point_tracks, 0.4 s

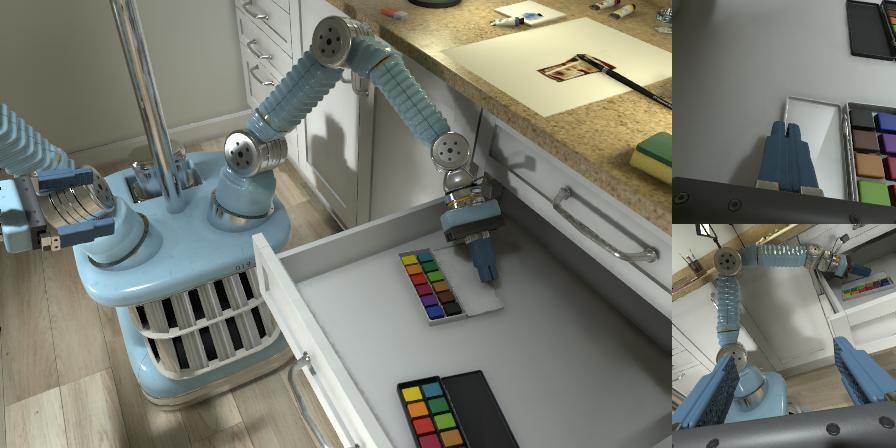R -356 -33 791, 81 -21 56, 51 73 -46, 94. L 265 87 935, 25 95 -17, -96 24 -12, 2. Camera 710, -1 -75 -66
0: (-0.4, 216.7, 0.724)
1: (82.3, 173.8, 0.817)
2: (105.4, 228.8, 0.765)
10: (466.9, 208.0, 0.956)
11: (481.4, 274.7, 0.934)
12: (493.1, 271.6, 0.937)

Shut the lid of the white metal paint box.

0: (-0.6, 216.9, 0.724)
1: (82.1, 173.9, 0.817)
2: (105.2, 229.0, 0.765)
10: (451.8, 205.2, 0.941)
11: (479.6, 269.2, 0.922)
12: (490.2, 264.0, 0.920)
